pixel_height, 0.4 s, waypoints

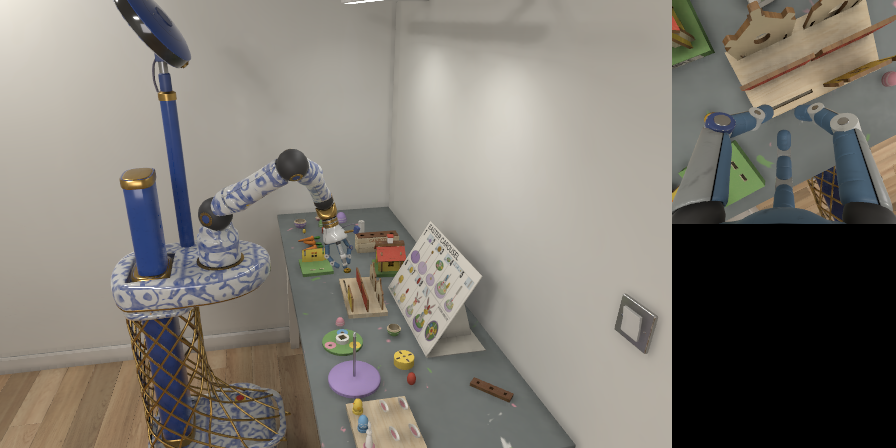R 20 847 1638, 28 94 -17, -71 9 -70, 29, tips 0 -22 147, 19 11 147, -20 12 147. Base. Camera 953, 0 39 92, 100 1 0

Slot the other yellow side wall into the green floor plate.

R347278104498557502500t500500500i500500500m500500500 B500500500
